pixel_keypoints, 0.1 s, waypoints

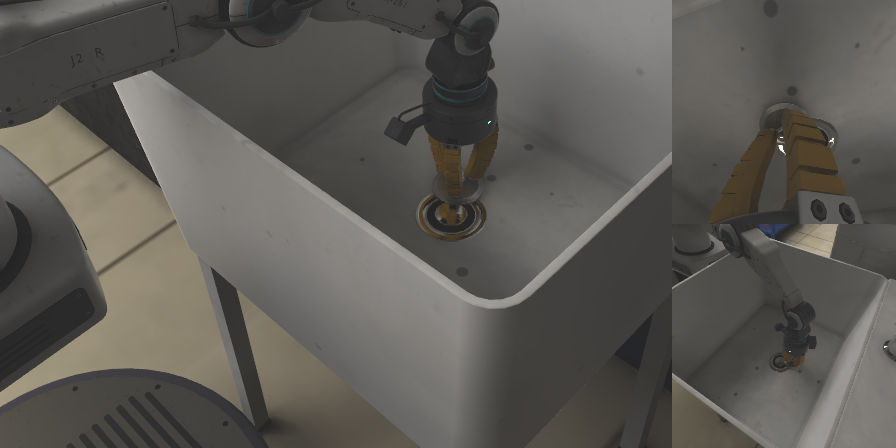R 159 -59 1093, 10 67 74, 68 49 -54, 17. Camera 1344, -9 -67 -73

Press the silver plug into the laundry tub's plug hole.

R623326502614426497628437505
